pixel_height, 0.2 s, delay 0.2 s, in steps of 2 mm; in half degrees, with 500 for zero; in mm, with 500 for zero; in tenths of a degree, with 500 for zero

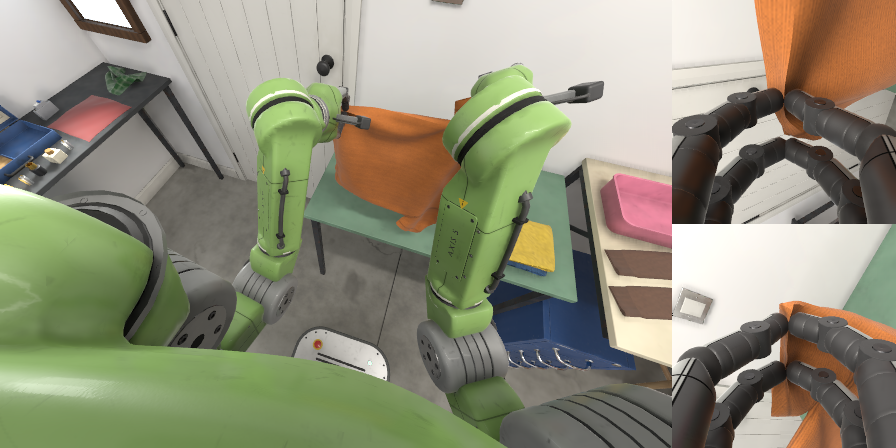R 270 255 378, 48 38 79, 31 77 -56, 0, tips 18 -4 148, 18 11 147, -18 8 147, -18 -6 147. L -1 340 463, 25 53 81, -16 85 -50, 0, tips 18 7 147, 18 -8 148, -18 -3 146, -18 6 146. Base. Camera 1564, 0 87 49, 100 0 0

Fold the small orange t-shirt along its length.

R501097654t500530479i500460473m500460471r500540470 L334109612500500500500t500471483i500542470m500536473r500464474 B499500500
